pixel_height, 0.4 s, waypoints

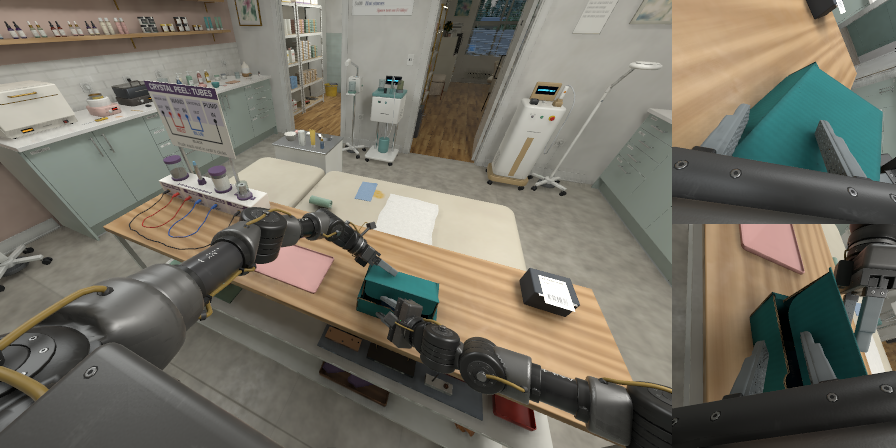R 138 642 372, -40 52 75, 27 -72 64, 38. L 179 639 514, 80 55 -26, 13 -57 -81, 75. Base. Camera 735, 0 65 76, 100 0 0

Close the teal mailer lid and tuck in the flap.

R381308085498500501501 L387270089507505499499
